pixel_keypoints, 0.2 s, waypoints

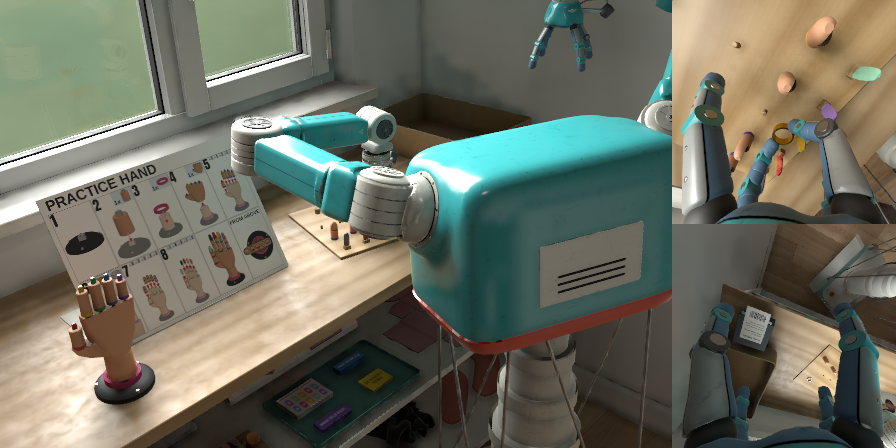R 497 -365 1660, 7 89 46, -93 22 -28, 126, tips 0 -73 123, 72 0 123, 0 72 123, -72 0 123. L 94 -17 1661, 6 88 46, 95 -20 26, 19, tips 0 15 123, 80 0 120, 0 -17 123, -79 0 120. Base. Camera 797, -7 -89 -46

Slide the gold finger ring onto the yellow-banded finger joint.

R726170500750245500694260500 L536406493543479492534483494t500494497i499500500m500509496r499500500 B500500500
